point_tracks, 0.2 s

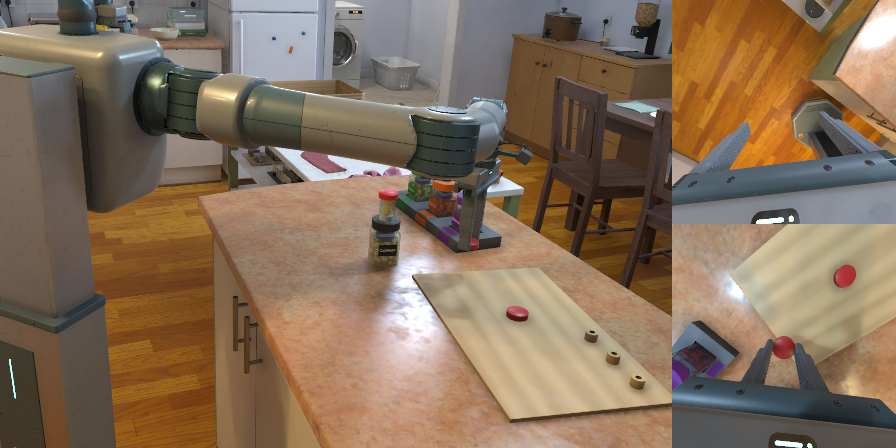R 274 33 1460, -5 92 39, -52 30 -80, 40. L -579 -379 1767, -5 92 39, 91 20 -36, 128. Base. Camera 668, 5 -92 -39
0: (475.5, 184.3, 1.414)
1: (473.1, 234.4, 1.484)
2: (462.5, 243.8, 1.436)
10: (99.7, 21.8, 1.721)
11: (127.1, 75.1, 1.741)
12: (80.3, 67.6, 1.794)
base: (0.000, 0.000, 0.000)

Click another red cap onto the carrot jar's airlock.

0: (474.1, 152.7, 1.437)
1: (471.0, 204.3, 1.503)
2: (462.3, 211.1, 1.463)
10: (99.9, 21.8, 1.722)
11: (127.3, 75.1, 1.741)
12: (80.5, 67.7, 1.795)
